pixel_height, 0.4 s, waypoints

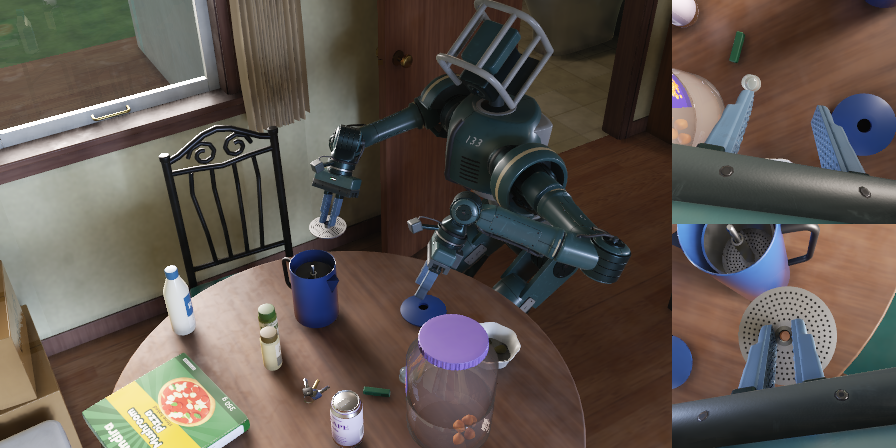R -77 1126 1527, -28 86 -43, -84 0 54, 16. L 133 1122 1260, -45 88 -17, 11 24 96, 55. Base. Camera 1317, -3 60 80, 100 5 0

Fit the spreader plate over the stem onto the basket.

R302217227499502500485 L420285195 B500500500
